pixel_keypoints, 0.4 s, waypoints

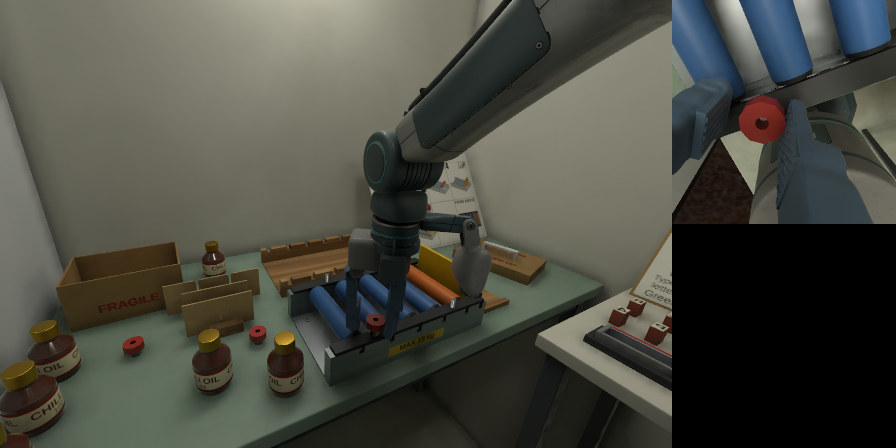R 75 155 457, -3 94 35, 98 9 -16, 38. Base. Camera 377, 3 -94 -34

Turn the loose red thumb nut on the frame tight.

R553542508534647498559648517 B500500500
